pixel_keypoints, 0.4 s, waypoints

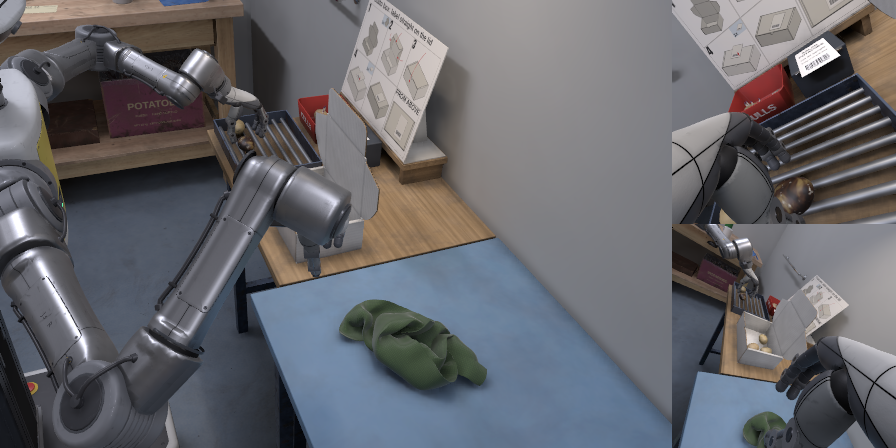R -29 47 1017, -2 71 71, 16 -70 70, 43, tips 14 21 134, 25 81 136, 6 81 135, -11 81 131. L -234 -234 1720, -4 80 60, -80 33 -50, 60, tips 12 -13 134, 25 -89 136, 7 -89 135, -11 -90 131. Base. Camera 924, 4 -80 -60

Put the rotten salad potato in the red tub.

R481459500477567498484520501t500500500i500500500m500500500r500500500 L409318510397385508426372510t500502500i500498500m500498500r500498500 B500500500
